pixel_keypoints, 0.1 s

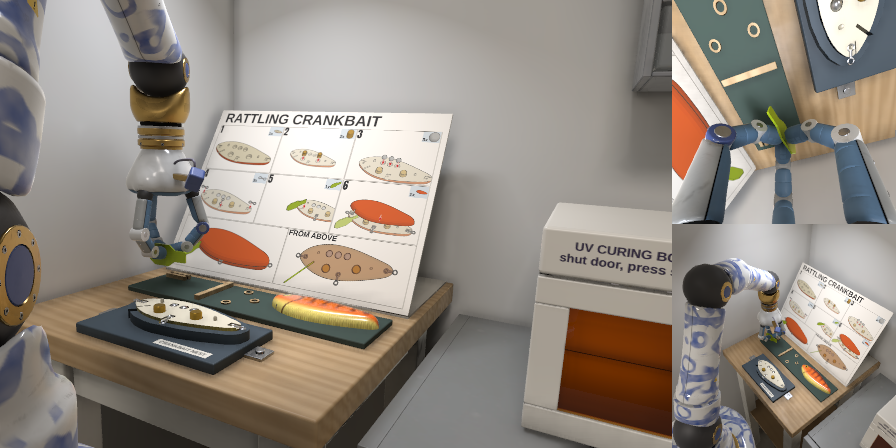R -239 45 689, -4 98 17, -97 1 -25, 2, tips 0 -9 132, 9 5 133, -7 3 132. Camera 229, 4 -98 -18

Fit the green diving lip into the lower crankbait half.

R308421416317561420304562413t500502499i495497497m504499498
